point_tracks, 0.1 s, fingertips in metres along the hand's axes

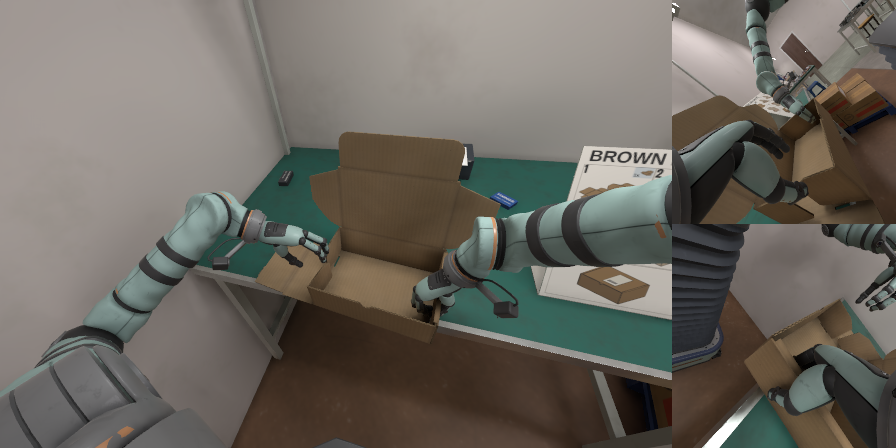R 197 172 511, 32 70 63, -93 10 36, 4, tips 16 32 103, 19 49 104, 7 49 101. L -53 74 527, 47 64 61, -88 30 37, 43, tips 12 -12 105, 17 -67 105, 3 -68 105. Base. Head 34 35. Camera 1312, -11 -71 -69
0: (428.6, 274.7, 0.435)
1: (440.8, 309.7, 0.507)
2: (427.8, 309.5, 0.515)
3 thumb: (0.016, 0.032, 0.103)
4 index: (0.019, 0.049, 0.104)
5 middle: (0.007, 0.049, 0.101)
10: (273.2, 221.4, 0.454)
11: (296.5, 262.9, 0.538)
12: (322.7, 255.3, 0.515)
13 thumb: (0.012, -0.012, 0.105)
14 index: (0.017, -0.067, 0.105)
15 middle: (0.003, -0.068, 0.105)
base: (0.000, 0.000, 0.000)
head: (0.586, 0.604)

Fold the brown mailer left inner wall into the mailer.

0: (428.3, 274.8, 0.436)
1: (439.6, 309.7, 0.508)
2: (428.9, 309.6, 0.515)
3 thumb: (0.014, 0.065, 0.082)
4 index: (0.017, 0.036, 0.098)
5 middle: (0.004, 0.036, 0.094)
10: (289.6, 228.9, 0.478)
11: (306.9, 268.8, 0.561)
12: (333.0, 263.5, 0.538)
13 thumb: (0.013, -0.011, 0.105)
14 index: (0.017, -0.068, 0.105)
head: (0.584, 0.603)
